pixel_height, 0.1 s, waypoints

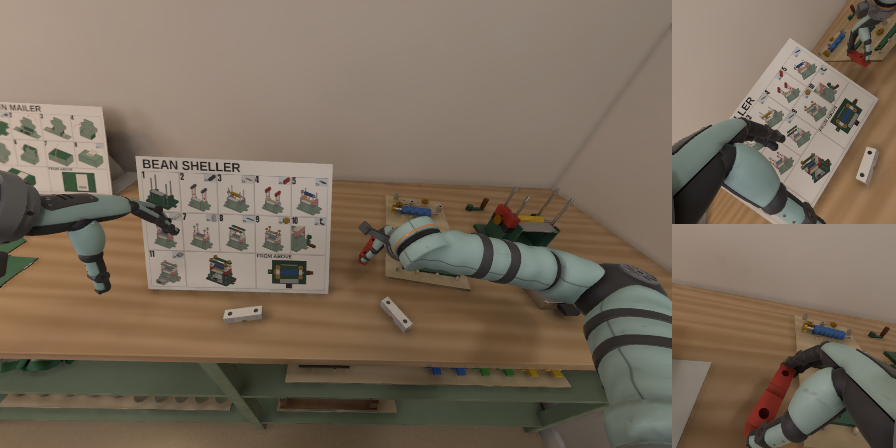R 102 391 391, -44 87 24, 48 0 88, 71, tips 13 -1 105, 20 84 106, 6 82 105. L -253 233 210, 3 100 8, -27 8 -96, 81, tips 13 11 103, 21 -89 104, 5 -90 105. Base. Camera 475, 3 63 78, 100 -4 0

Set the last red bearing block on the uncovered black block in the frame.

R386222148500481500485t500522501i500492502m500487499 L139252242500499499500t500500500i500500500m500500500 B500500500
